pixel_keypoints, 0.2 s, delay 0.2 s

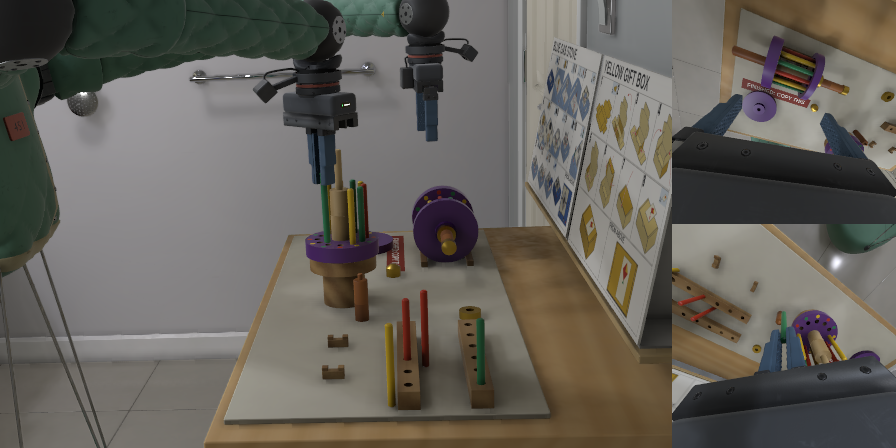R -18 -70 1333, 6 97 25, -67 -15 72, 8. L 166 -173 1666, 5 96 26, 4 26 -97, 110. Camera 509, -5 -97 -26

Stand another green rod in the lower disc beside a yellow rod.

R468301566477417568468415563 L588259500594366500585350500
